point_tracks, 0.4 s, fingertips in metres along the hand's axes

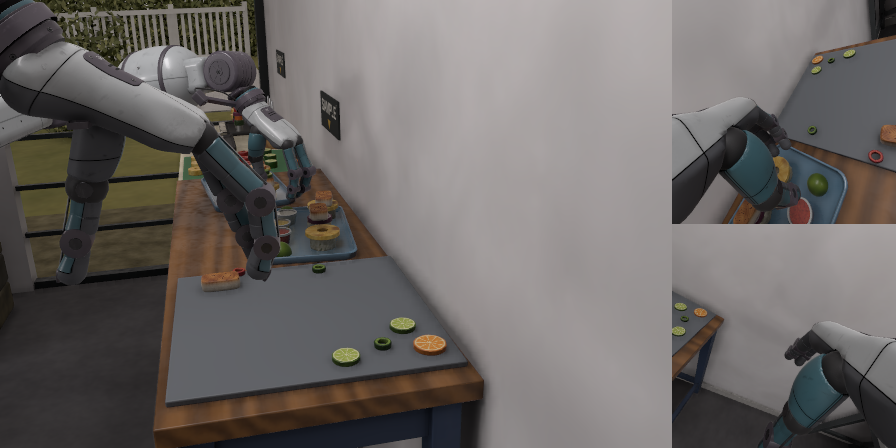R -133 25 502, 5 94 33, 99 -7 7, 119, tips 21 -14 152, 30 130 154, 6 130 155. L -114 -72 1286, 3 94 34, -87 -14 48, 52, tips 21 -21 153, 34 -94 154, 9 -94 155. Camera 496, -3 -94 -33
0: (142.2, 100.7, 0.462)
1: (73.4, 262.4, 0.497)
2: (254.1, 248.5, 0.507)
3 thumb: (0.021, -0.014, 0.152)
4 index: (0.030, 0.130, 0.154)
5 middle: (0.006, 0.130, 0.155)
10: (274.2, 127.2, 1.246)
11: (263.3, 184.7, 1.304)
12: (293.2, 188.9, 1.269)
13 thumb: (0.021, -0.021, 0.153)
14 index: (0.034, -0.094, 0.154)
15 middle: (0.009, -0.094, 0.155)

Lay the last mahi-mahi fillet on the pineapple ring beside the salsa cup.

0: (142.0, 100.2, 0.462)
1: (73.3, 262.1, 0.497)
2: (254.1, 248.0, 0.507)
10: (249.8, 135.1, 1.184)
11: (243.3, 193.9, 1.249)
12: (265.3, 201.6, 1.197)
13 thumb: (0.021, -0.022, 0.153)
